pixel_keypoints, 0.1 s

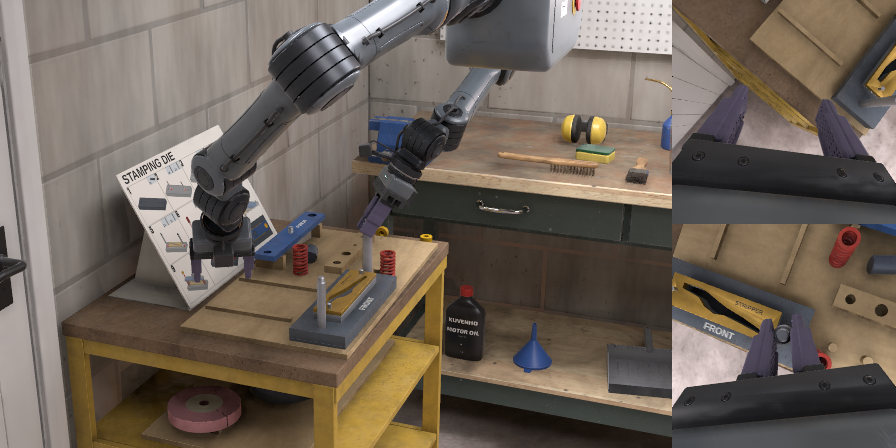R 62 6 2100, -53 82 21, -16 -34 93, 19. L -196 80 1804, -8 58 81, 99 -6 14, 76. Base. Camera 1710, -1 -94 -34

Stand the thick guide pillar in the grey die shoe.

R562431501531507505529502497 L386508500 B500500500
